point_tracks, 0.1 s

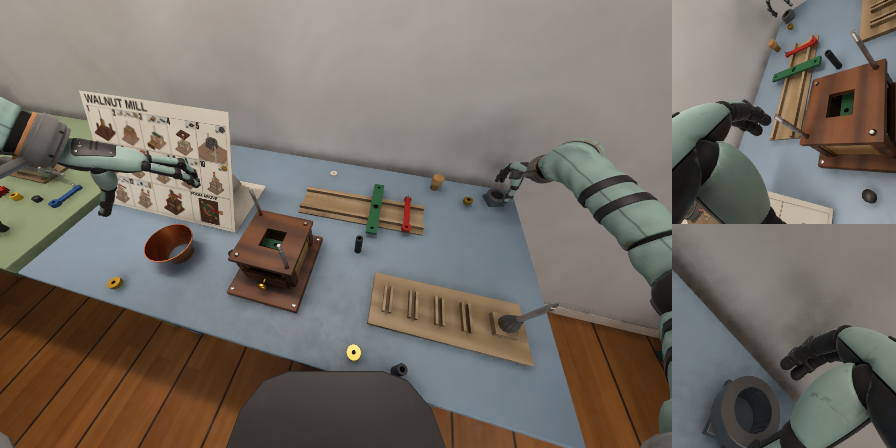R 488 -102 654, 1 60 80, 21 -79 58, 72, tips 13 -3 104, 17 82 105, 4 82 105. L -299 -41 371, 0 60 80, -86 40 -30, 81, tips 13 27 93, 17 -105 94, 3 -106 95. Base. Head 0 43. Camera 514, 0 -60 -80
0: (530.6, 153.2, 0.558)
1: (505.8, 199.4, 0.627)
2: (498.6, 177.4, 0.681)
3: (0.013, -0.003, 0.104)
4: (0.017, 0.082, 0.105)
5: (0.004, 0.082, 0.105)
10: (92.2, 131.4, 0.275)
11: (119.8, 210.3, 0.356)
12: (187.1, 187.7, 0.387)
13: (0.013, 0.027, 0.093)
14: (0.017, -0.105, 0.094)
15: (0.003, -0.106, 0.095)
base: (0.000, 0.000, 0.000)
head: (0.000, 0.749)

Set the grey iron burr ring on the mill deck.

0: (525.6, 158.5, 0.569)
1: (501.9, 203.4, 0.639)
2: (494.9, 181.4, 0.693)
3: (0.013, -0.002, 0.104)
10: (92.2, 131.4, 0.276)
11: (119.8, 210.3, 0.356)
12: (187.1, 187.7, 0.387)
15: (0.004, -0.106, 0.095)
